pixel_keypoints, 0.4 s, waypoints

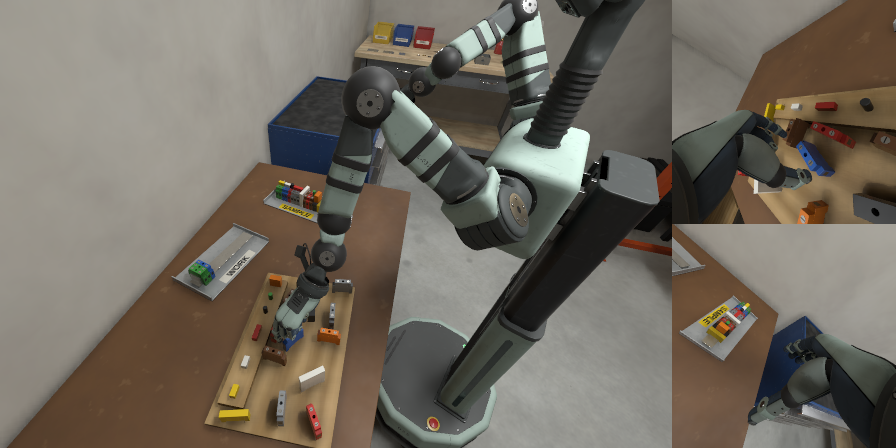R 129 -271 956, -5 74 68, -82 -42 40, 81, tips 13 -10 103, 18 89 104, 3 89 105, -11 90 102. L -97 229 683, -4 74 67, 68 -47 57, 37, tips 12 -5 105, 13 -72 105, 5 -37 62, -8 -34 56. Base. Camera 718, 5 -74 -68

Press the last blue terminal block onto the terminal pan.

R547308500 L453610520465646515447668521t500494500i500506500m500500500r500500499 B500500500
